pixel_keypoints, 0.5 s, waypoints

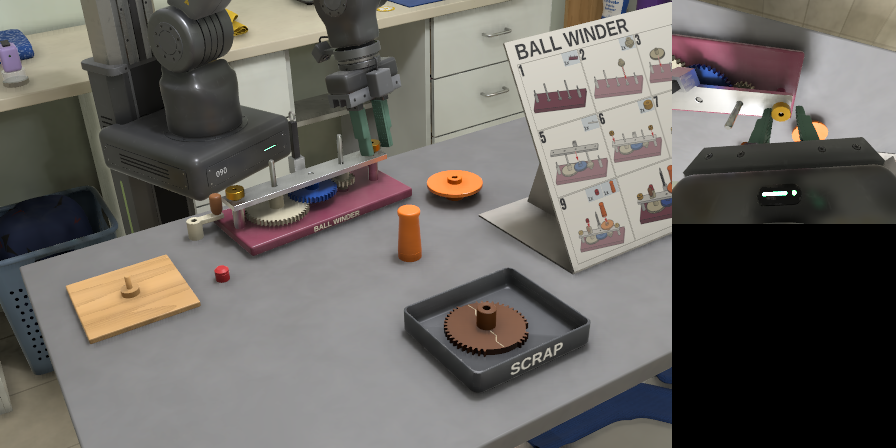R 61 -124 1171, 21 91 35, 70 -39 59, 33. Camera 543, -7 -87 -48

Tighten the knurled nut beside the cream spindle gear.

R519271485544388497534368509
